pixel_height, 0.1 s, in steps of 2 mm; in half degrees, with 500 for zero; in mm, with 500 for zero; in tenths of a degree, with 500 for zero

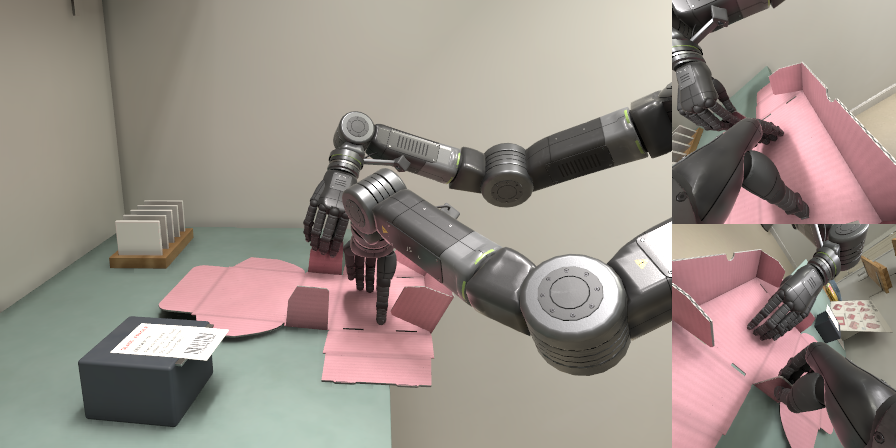R -11 345 1036, -25 97 2, -9 0 -100, 0, tips 15 40 124, 21 53 125, 4 53 125, -13 53 122, -28 52 109. L 66 385 891, -1 100 3, 0 3 -100, 96, tips 15 13 123, 21 -105 124, 4 -106 125, -13 -107 122, -28 -104 103. Base. Camera 1200, 0 28 96, 100 1 0

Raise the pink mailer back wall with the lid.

R330247428500500500500t503522490i499490496m500496498r500495498l501499500 L378303404498500499499t501498501i500500500m499500501r500500500l500498500 B500500500
